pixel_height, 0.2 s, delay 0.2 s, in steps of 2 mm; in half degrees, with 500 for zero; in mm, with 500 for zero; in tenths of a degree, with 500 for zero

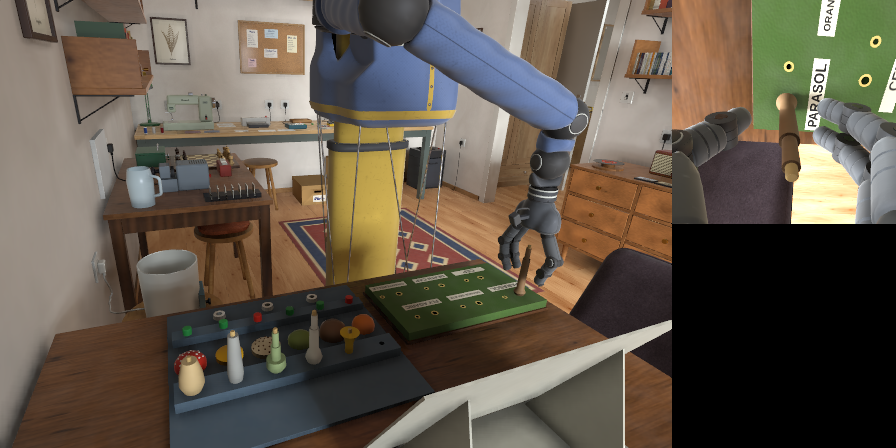R 471 443 871, 1 100 1, -38 -1 93, 62, tips 0 -43 176, 15 42 179, -15 41 179. Base. Camera 1293, 1 36 93, 100 -3 0

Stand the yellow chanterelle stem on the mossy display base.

R525263432500500500501t500500500i500500500m500500500 B500500500
